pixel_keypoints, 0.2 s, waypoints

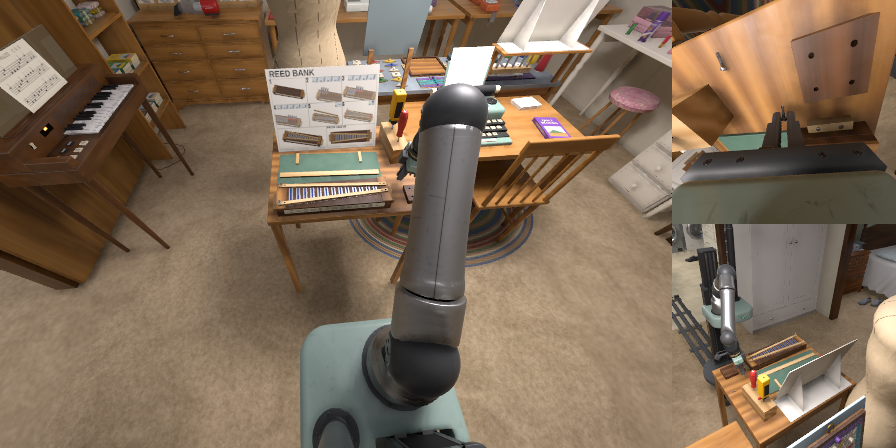R 241 -182 910, -20 40 89, -11 90 -43, 8. Camera 1447, 0 -57 -82

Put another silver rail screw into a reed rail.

R584406470563422474561428482
